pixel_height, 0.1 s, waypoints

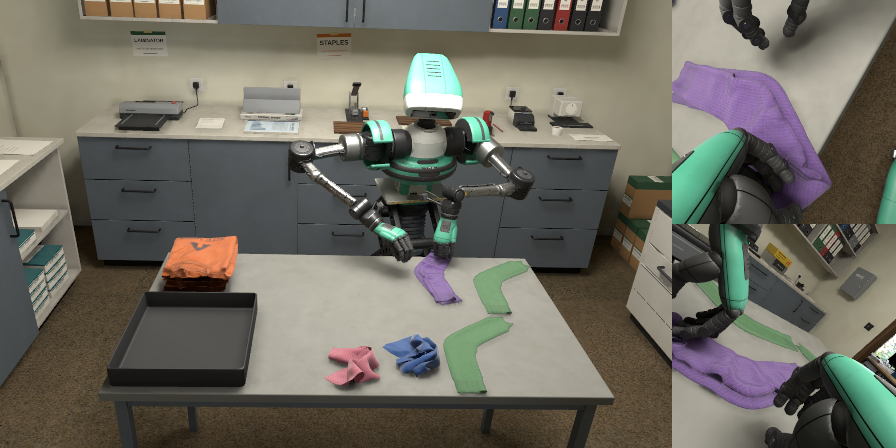R 261 957 1719, 31 93 -21, 78 -38 -50, 20, tips 15 29 124, 21 65 125, 4 65 125, -13 65 122, -28 68 110. L 411 982 1825, 16 91 39, 36 -42 83, 20, tips 15 -30 124, 21 -65 125, 4 -64 125, -12 -65 122, -28 -67 110. Base. Camera 1012, 1 44 90, 100 -3 0

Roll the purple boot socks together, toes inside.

R402256055500501500501t500501500i500500499m500500500r500501500l500501500 L440247030493500503504t500502500i500499500m500499500r500499500l500498500 B501500500
